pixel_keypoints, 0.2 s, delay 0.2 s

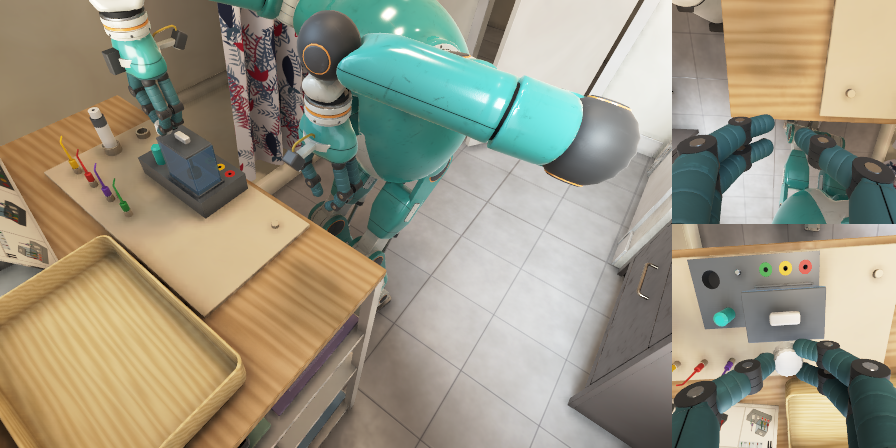R -300 -178 665, -4 66 75, 78 49 -39, 14, tips 0 -15 144, 12 16 146, -12 17 146. L -15 -48 614, -3 64 76, -78 -50 39, 17, tips 0 18 146, 12 -16 147, -12 -16 146. Base. Camera 1451, 4 -65 -76

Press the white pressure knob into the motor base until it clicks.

R319203585335301569344305582t500536476i500467482m500466482 L491360500480444501499463498t500500500i500500500m500499500 B500500500
